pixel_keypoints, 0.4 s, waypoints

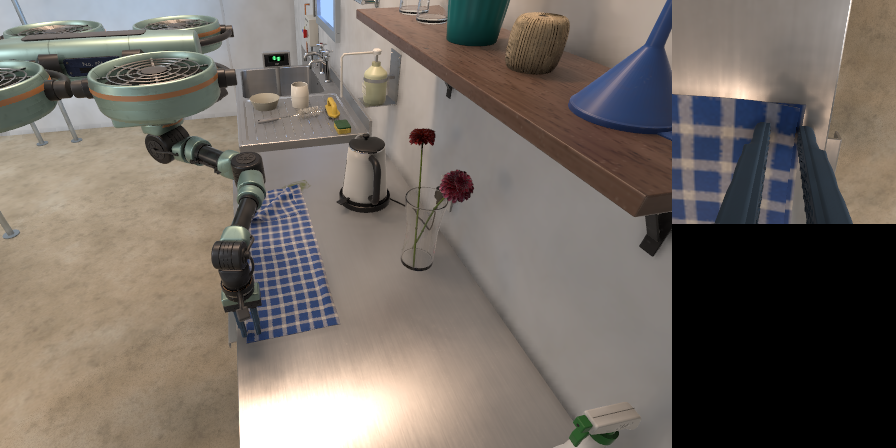R -204 255 932, 4 79 61, -98 16 -15, 21. Camera 784, -1 -79 -61

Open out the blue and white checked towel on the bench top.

R407607500422655500410658502
